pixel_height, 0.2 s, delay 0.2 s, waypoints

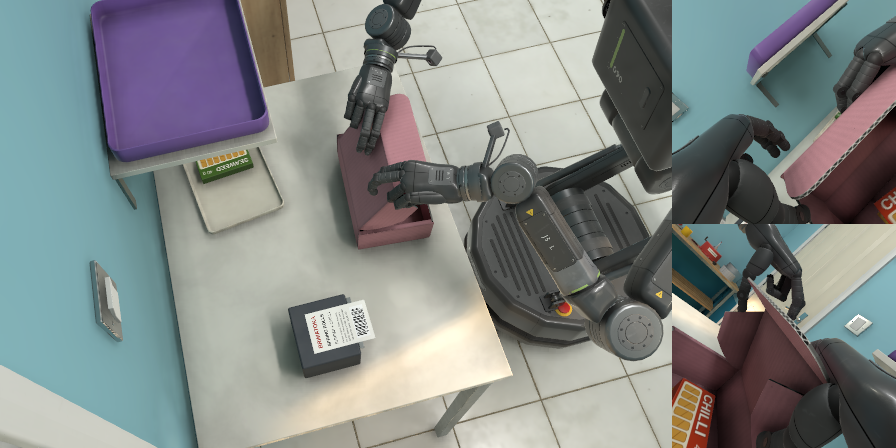R 40 1092 715, -27 79 -54, -7 -58 -81, 65, tips 16 4 125, 23 84 125, 7 84 125, -9 41 63, -21 39 57. L 88 1049 572, -50 86 5, 86 50 -12, 63, tips 16 -7 125, 23 -85 126, 7 -85 125, -10 -40 66, -21 -39 59. Base. Camera 1249, -1 90 44, 100 2 0

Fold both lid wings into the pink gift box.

R365139157499501501480t498508500i501497500m500498500r499500498l500501499 L395190196498521531499t496499499i500500500m500500500r500500500l500500499 B500500500
